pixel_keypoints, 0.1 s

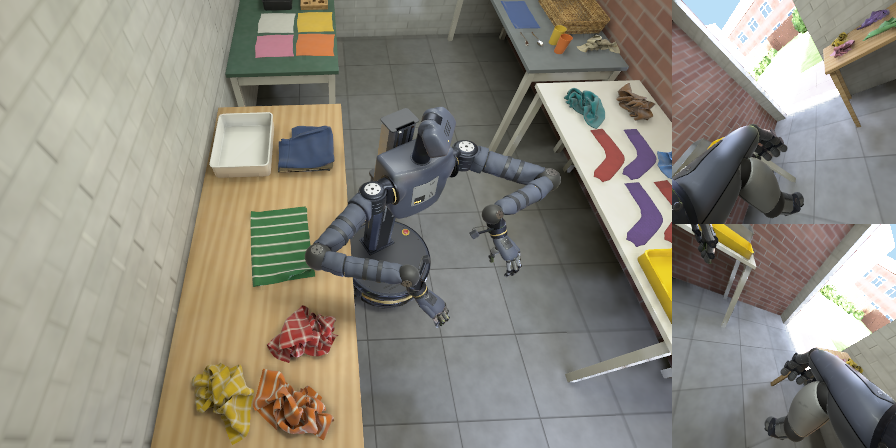R 344 313 1299, 8 57 82, 82 43 -37, 62, tips 15 8 124, 21 85 125, 4 85 125, -13 86 121, -28 88 109. L 632 165 1390, 11 67 74, -50 -60 62, 62, tips 16 -8 124, 21 -85 125, 4 -85 125, -12 -86 121, -27 -88 109. Base. Camera 1423, -1 -53 -85

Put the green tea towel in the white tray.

R599608500584620498603636501t500500500i500500500m500500500r500500500l500499500 L669533500652550503671575497t500501500i500500500m500500500r500500500l500501500 B444500500
